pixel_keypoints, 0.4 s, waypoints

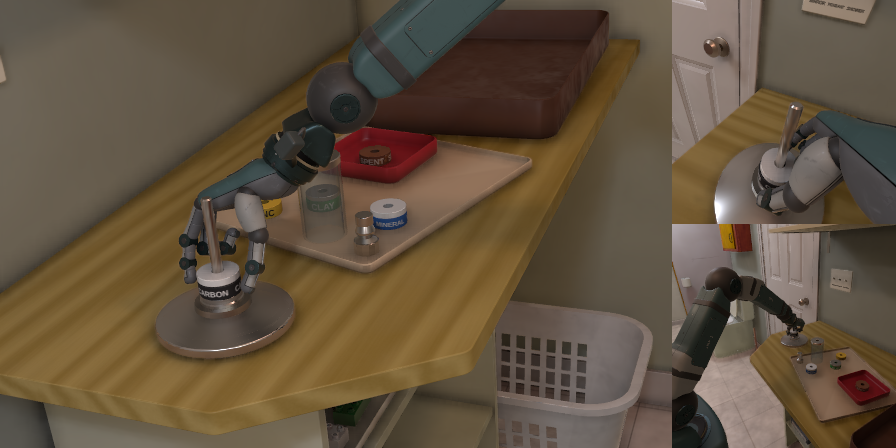R -128 57 1114, -13 99 -1, -89 -11 45, 39, tips 15 10 124, 15 84 125, 7 43 71. Base. Camera 565, -10 -90 -42

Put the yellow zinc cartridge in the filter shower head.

R398410498404577499362567498t500500500i500500500m500500504 B500500500
